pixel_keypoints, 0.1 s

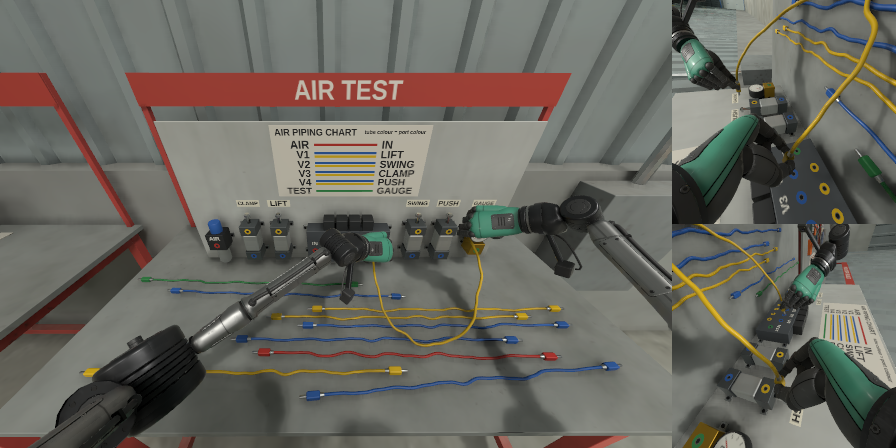R 351 23 606, 1 13 99, -100 0 1, 2, tips 14 35 124, 16 58 125, 7 45 63, -10 42 56, -22 42 51. L 107 86 646, -1 13 99, -100 1 -1, 2, tips 15 -34 124, 16 -57 125, 7 -45 63, -10 -43 56, -22 -42 51. Base. Head 0 30. Camera 1395, 0 -84 -54

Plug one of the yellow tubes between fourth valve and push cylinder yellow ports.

R656504522628510518623511517t503516494i503483493r500500500l500500500 L541550540532549533537549532t502483494i503517493m500500500r500500500l500500500 E501500
